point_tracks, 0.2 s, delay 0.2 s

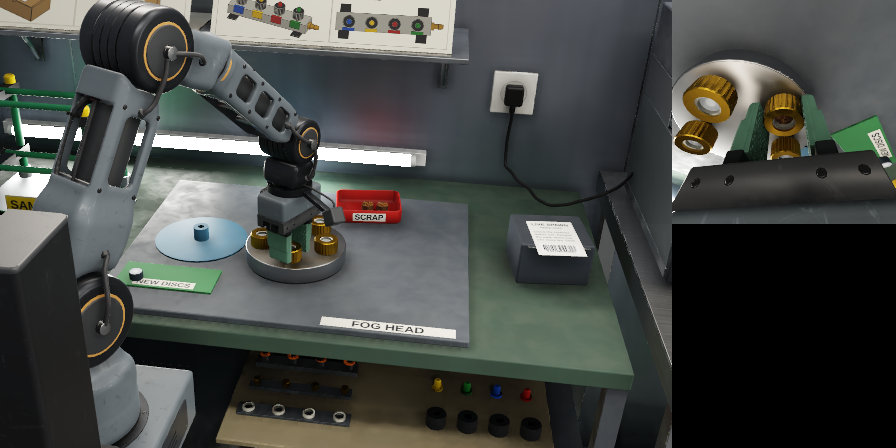R -74 37 1285, -3 88 47, -58 37 -73, 36. Base. Camera 698, 3 -88 -47
0: (288.6, 177.9, 1.229)
1: (299.5, 239.5, 1.305)
2: (277.6, 253.2, 1.264)
base: (0.000, 0.000, 0.000)

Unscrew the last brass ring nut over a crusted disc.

0: (288.6, 177.9, 1.229)
1: (285.0, 239.5, 1.304)
2: (292.4, 253.3, 1.265)
